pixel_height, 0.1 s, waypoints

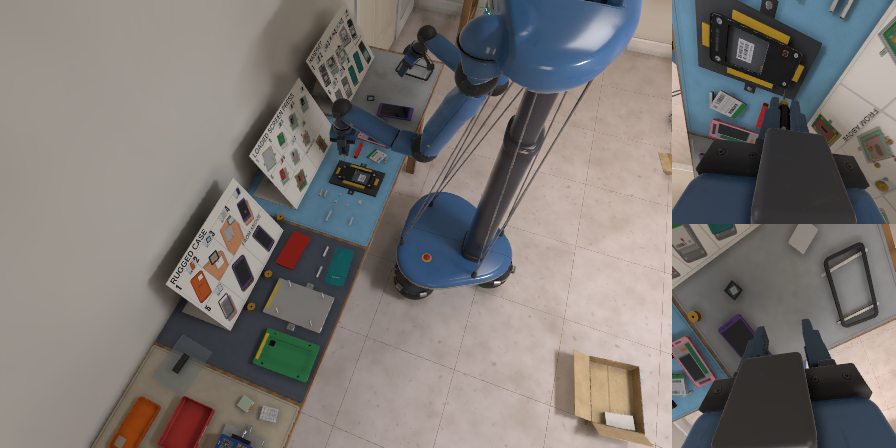R 243 1373 1611, -27 93 24, 65 -1 76, 50. L -25 1405 1194, 1 100 0, -98 1 19, 16. Base. Camera 1518, -3 85 52, 100 4 0

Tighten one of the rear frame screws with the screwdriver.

R404069144500500500500 L343151110500496501484 B500499500
